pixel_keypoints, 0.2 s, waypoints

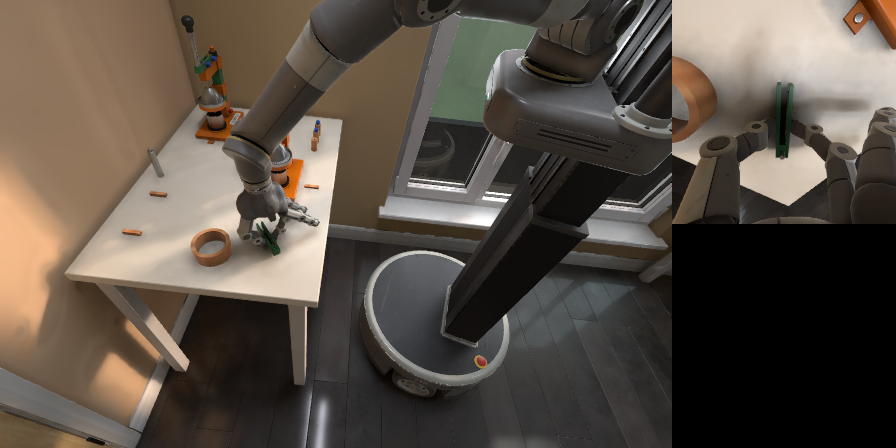R -176 30 823, -3 65 76, 85 -39 37, 15, tips 0 -21 176, 30 119 162, 0 17 178, -30 123 158. Base. Camera 1426, 8 -67 -74

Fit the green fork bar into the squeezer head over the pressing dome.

R425467499429517503436512496t500512495i500494505m500480492r500492506 B500500500
